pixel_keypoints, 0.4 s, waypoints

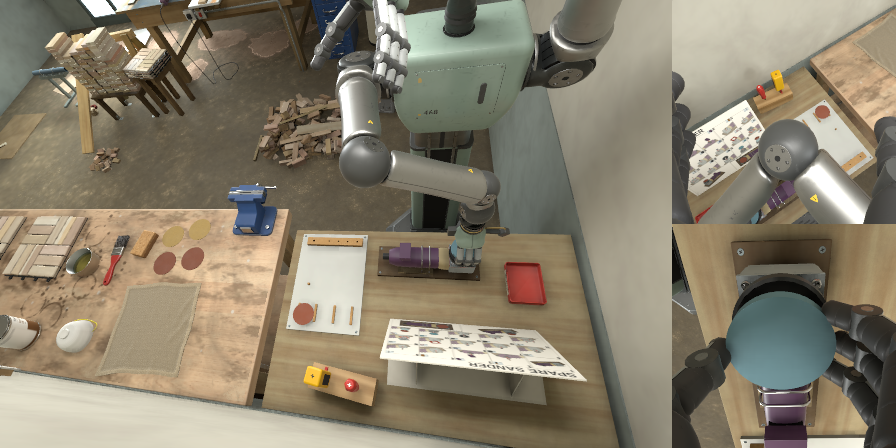R 386 73 992, 20 48 86, -7 88 -47, 67, tips 0 -45 145, 23 33 146, 0 40 146, -23 33 146. L 23 -233 491, -33 90 29, -68 -44 59, 126, tips 0 76 145, 23 -74 147, 0 -74 147, -23 -74 147. Base. Camera 1087, -21 -48 -85

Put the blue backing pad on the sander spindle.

R632508505625519501627552508t500517498i500490498m500490499r500490498 L544138500 B500500500
